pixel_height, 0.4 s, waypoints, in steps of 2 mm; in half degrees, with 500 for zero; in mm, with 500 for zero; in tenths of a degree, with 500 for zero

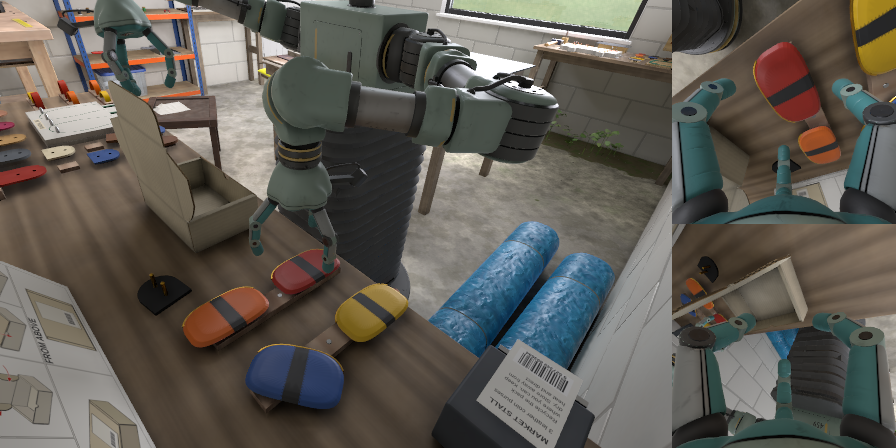R -367 211 722, 25 93 -28, 19 23 95, 73, tips 0 -44 147, 39 22 147, -39 23 147. L -37 370 448, 0 100 0, 70 0 -72, 117, tips 0 67 147, 58 -33 147, -58 -33 147. Base. Camera 1242, 4 59 81, 100 -6 0

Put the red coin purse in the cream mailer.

R143084515500500500501t500500499i500500500m500500501 L300255421500499500491t500495500i496502500m505503500 B500500500
